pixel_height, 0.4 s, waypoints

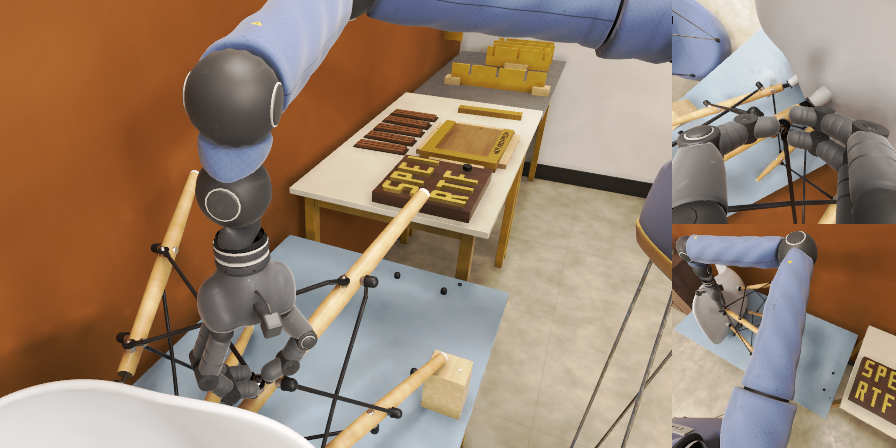R -98 511 466, 2 100 -5, -91 0 -42, 8, tips 0 -16 159, 15 14 161, -15 15 160. Base. Camera 889, 0 51 86, 100 0 0

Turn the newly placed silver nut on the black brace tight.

R260379379500447500501t500500500i500500500m500500500 B500500500
